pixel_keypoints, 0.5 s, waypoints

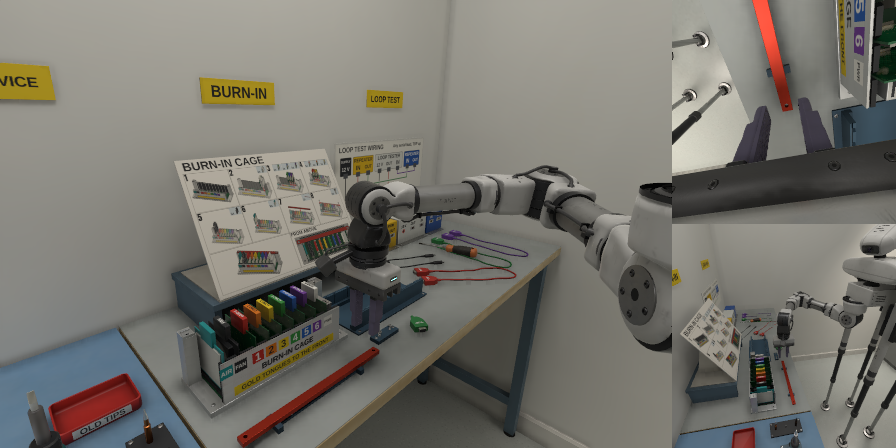R 53 179 658, -1 96 29, -70 -21 68, 31. Base. Camera 1311, 1 -96 -29

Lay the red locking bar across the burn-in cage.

R529606527538702527518683526
